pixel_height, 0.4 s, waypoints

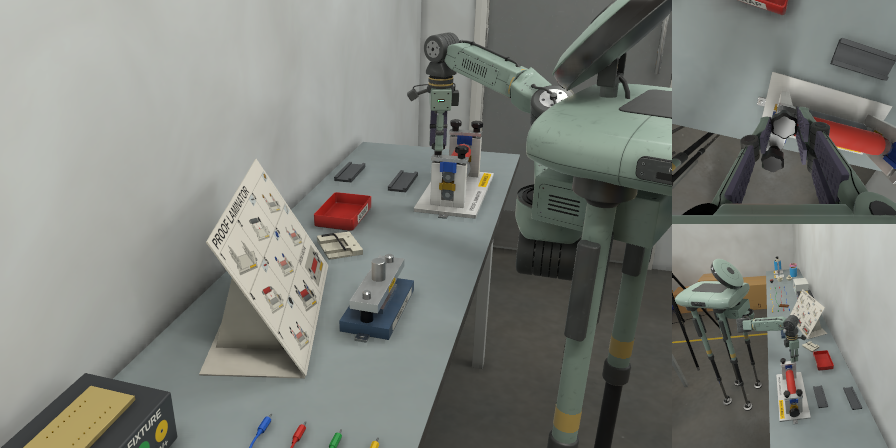R 259 543 1737, 0 100 0, 8 0 100, 32. Base. Camera 735, -1 41 91, 100 3 0

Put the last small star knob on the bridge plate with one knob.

R437141190500561500493 B500500500
